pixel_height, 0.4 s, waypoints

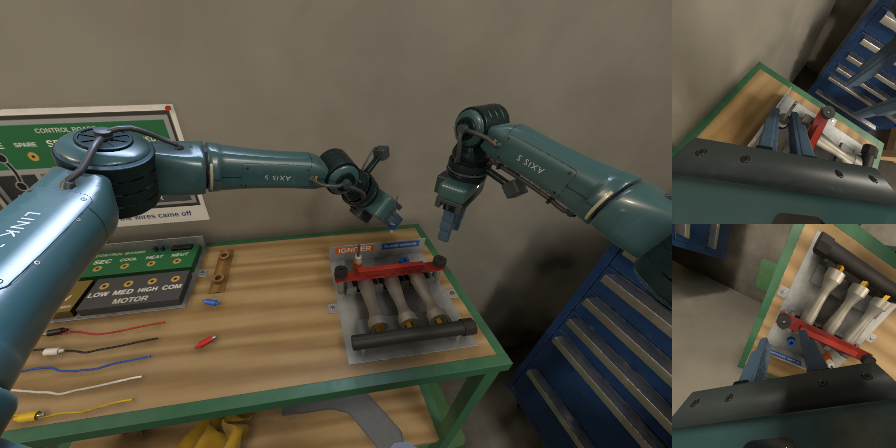R 233 336 451, 1 100 1, -67 1 -74, 40. L 128 346 511, 60 70 38, 53 0 -85, 15. Base. Head 12 36. Camera 494, 0 58 81, 100 0 0

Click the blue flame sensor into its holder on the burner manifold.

R449228158 L406236093500507499486 B500500500 E499500
